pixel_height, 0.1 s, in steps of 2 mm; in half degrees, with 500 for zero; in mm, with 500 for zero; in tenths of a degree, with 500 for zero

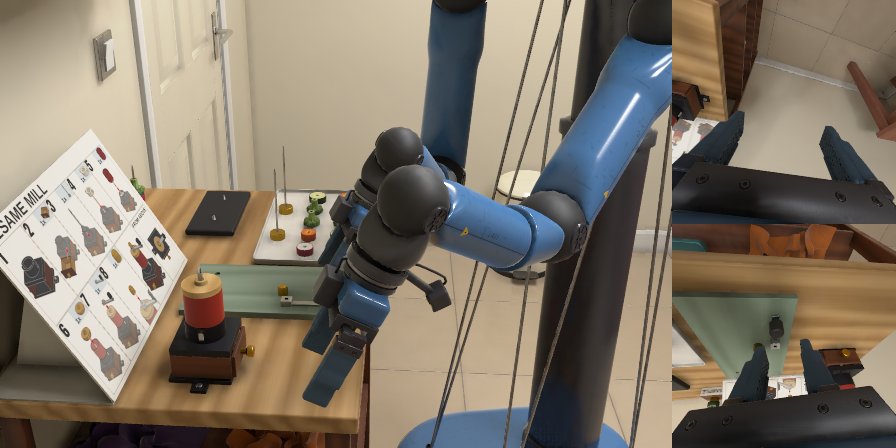R -15 642 1145, -49 87 -10, 17 -1 -98, 41. L -26 543 739, -46 88 -7, 5 -5 -100, 94. Base. Camera 1592, 0 44 90, 100 1 0

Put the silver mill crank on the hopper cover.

R333269470502506501500 L316365524 B500500500
